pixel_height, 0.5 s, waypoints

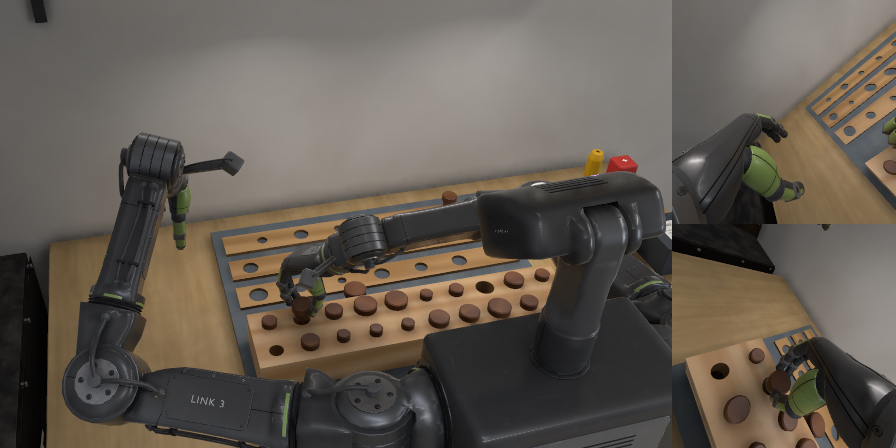R -32 919 956, -2 100 1, -76 -3 65, 29, tips 15 24 124, 24 68 125, 6 68 125, -10 43 56, -22 42 51. L -227 754 961, -1 100 3, 18 3 -98, 71, tips 15 -4 124, 23 -89 125, 6 -90 125, -10 -40 66, -22 -39 59. Base. Camera 1035, 2 61 79, 100 -3 0

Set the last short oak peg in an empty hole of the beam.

R302310096500500500485t502528491i498486496m499486495r500500500l500500500 L179222281500500500501t500500500i500500500m500500500r500500500l500500500 B500500500
